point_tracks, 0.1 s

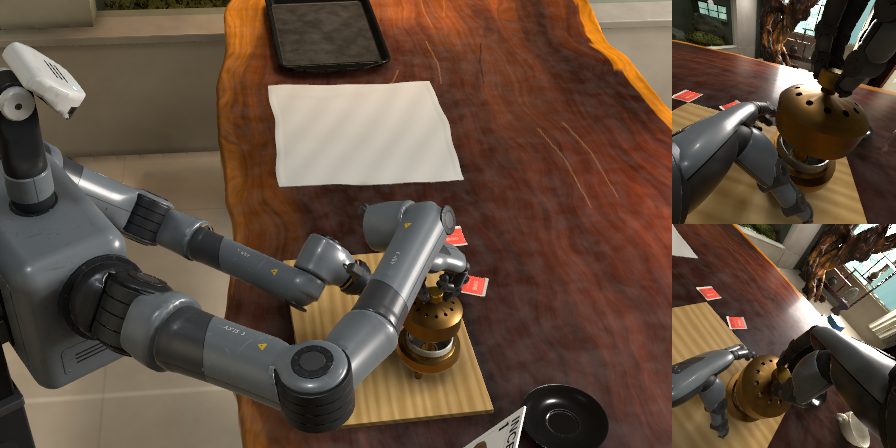R 166 114 1631, -3 76 65, 91 -25 33, 20, tips 17 29 123, 25 65 125, 6 64 124, -13 42 57. L 146 192 1729, 42 91 0, -80 37 -47, 96, tips 17 25 116, 31 -119 115, 6 -120 117, -19 -120 114. Base. Camera 2100, 3 -77 -64
0: (440.6, 237.2, 1.554)
1: (423.3, 294.1, 1.625)
2: (443.8, 287.6, 1.638)
3: (0.017, 0.029, 0.123)
4: (0.025, 0.065, 0.125)
5: (0.006, 0.064, 0.124)
6: (-0.013, 0.042, 0.057)
10: (388.4, 269.5, 1.729)
11: (391.7, 344.5, 1.701)
12: (441.1, 317.0, 1.756)
13: (0.017, 0.025, 0.116)
14: (0.031, -0.119, 0.115)
15: (0.006, -0.120, 0.117)
16: (-0.019, -0.120, 0.114)
base: (0.000, 0.000, 0.000)

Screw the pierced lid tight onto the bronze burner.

0: (440.5, 236.5, 1.553)
1: (427.1, 292.2, 1.626)
2: (440.0, 288.2, 1.635)
3: (0.021, 0.054, 0.114)
4: (0.024, 0.051, 0.120)
5: (0.006, 0.052, 0.120)
6: (-0.013, 0.043, 0.056)
10: (390.6, 275.3, 1.728)
11: (394.3, 350.4, 1.701)
12: (443.5, 322.4, 1.756)
13: (0.017, 0.026, 0.116)
14: (0.030, -0.119, 0.115)
